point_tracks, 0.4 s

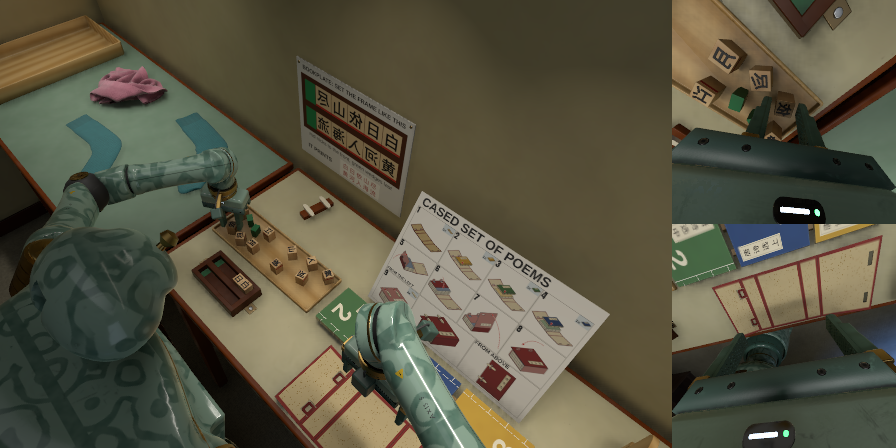R 64 279 784, -2 65 76, 68 56 -46, 110. L -277 -2 1243, -1 65 76, -97 -19 15, 35. Base. Camera 994, 1 -64 -77
0: (379.6, 358.7, 0.693)
1: (346.2, 362.2, 0.814)
2: (402.3, 418.8, 0.754)
10: (223.1, 190.7, 1.152)
11: (221.2, 220.4, 1.247)
12: (240.5, 224.4, 1.239)
base: (0.000, 0.000, 0.000)

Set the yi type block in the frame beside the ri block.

0: (379.7, 358.8, 0.693)
1: (346.3, 362.3, 0.814)
2: (402.4, 418.8, 0.754)
10: (223.1, 191.2, 1.153)
11: (221.2, 220.8, 1.249)
12: (240.5, 224.8, 1.241)
